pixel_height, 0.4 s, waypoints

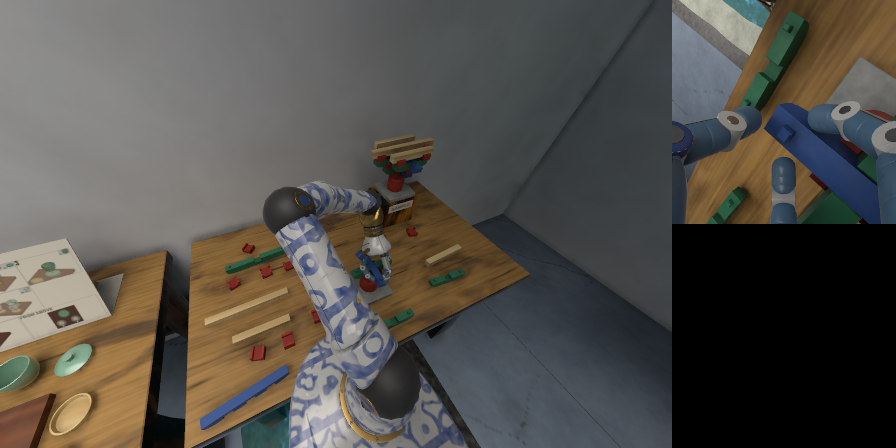R 149 646 404, 20 84 -50, -34 54 78, 38, tips 0 -26 146, 24 13 147, -24 14 146. Base. Head -24 45. Camera 802, 0 70 71, 100 0 0

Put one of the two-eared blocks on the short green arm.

R384255208503475501540t500479500i517510500m483509500 B500500500
